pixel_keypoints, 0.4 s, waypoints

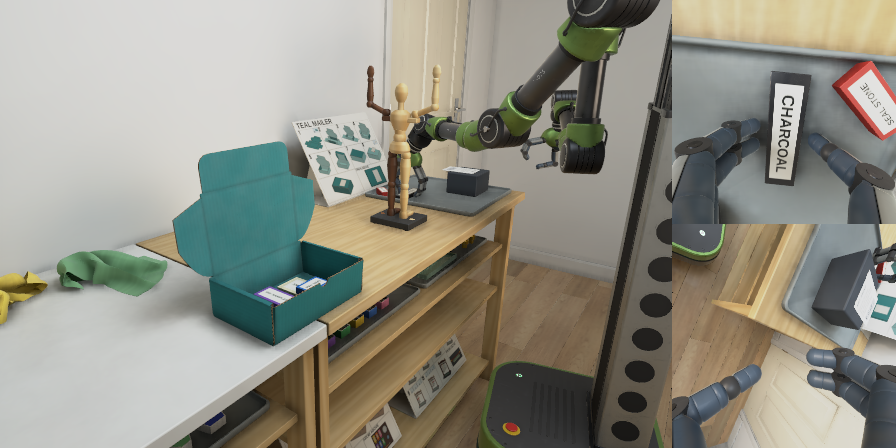R 702 -218 1657, -59 72 37, -80 -57 -17, 42, tips 0 -30 129, 12 29 131, -12 29 130. L 255 -116 1602, 4 95 31, -79 -16 60, 51, tips 0 35 145, 12 -33 146, -12 -33 146. Base. Camera 436, -1 -95 -32

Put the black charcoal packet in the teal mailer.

R717370500697415499687402501t500500500i500501500m500500500 L572398500566448496578451505t500488500i500512500m500511500 B500500500
